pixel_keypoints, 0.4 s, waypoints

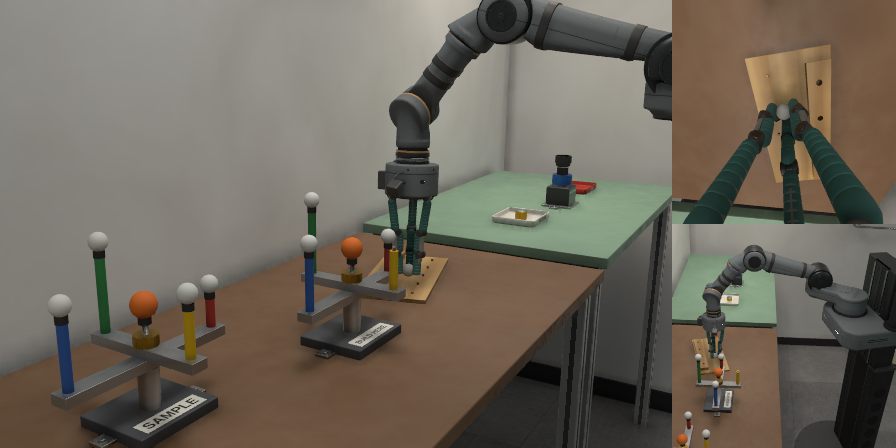R 140 81 1395, -2 99 16, -96 3 -29, 22. Base. Camera 1253, 0 -97 -24

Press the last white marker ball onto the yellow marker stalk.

R595444472590540434580535438 B500500500
